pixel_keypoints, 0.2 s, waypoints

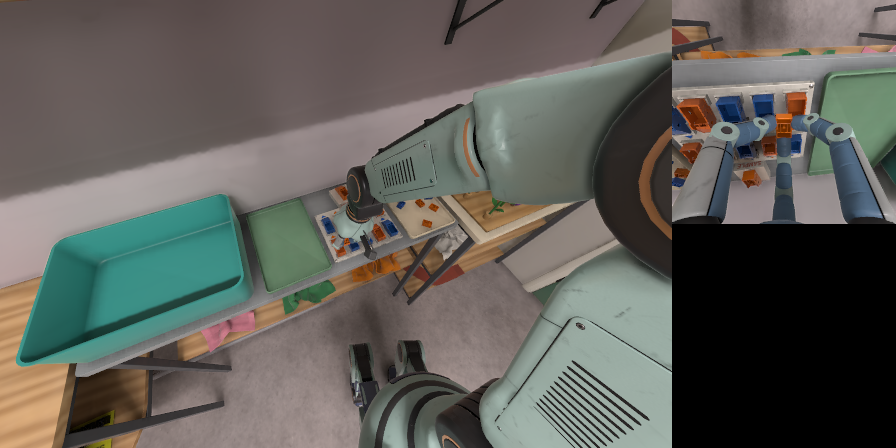R 26 39 620, -15 43 89, -98 -21 -6, 19, tips 0 -18 146, 15 9 147, -15 9 146. Camera 592, 0 -56 -83

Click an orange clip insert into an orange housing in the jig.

R513498492508528493500525493t500504499i495496497m505497497
